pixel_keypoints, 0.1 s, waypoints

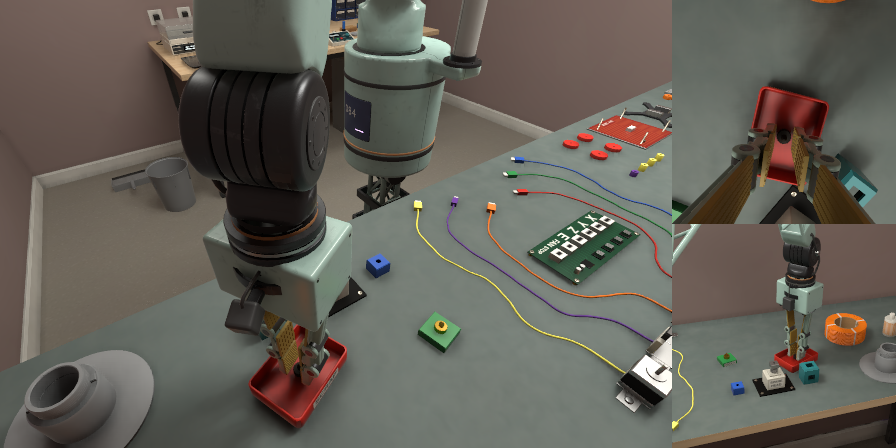R -51 189 469, 1 77 64, -89 -28 35, 23. Camera 487, -1 -77 -64

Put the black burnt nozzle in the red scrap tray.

R454623498479713496447690501
